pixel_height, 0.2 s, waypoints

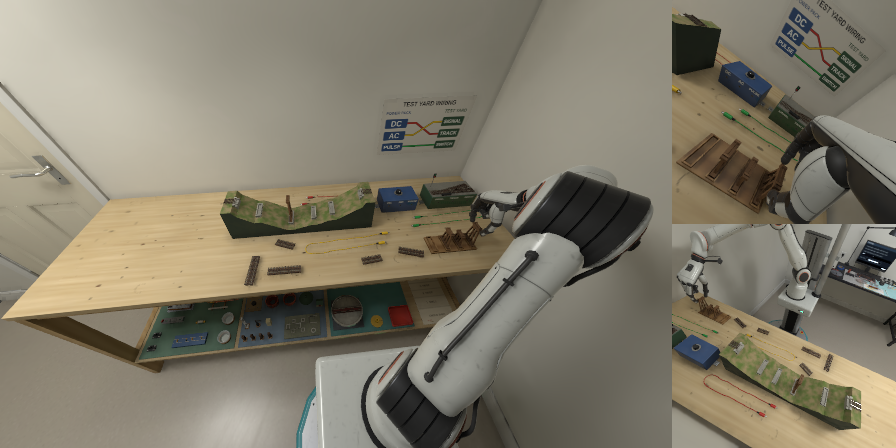R 546 620 596, 0 100 0, -11 0 99, 30, tips 22 31 176, 21 102 178, 9 62 105, -14 57 93, -30 55 84. Base. Camera 726, 0 72 70, 100 0 0

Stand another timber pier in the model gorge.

R477224105500500500498t500503500i500497500m499500501r500500499l501500500 B500500500
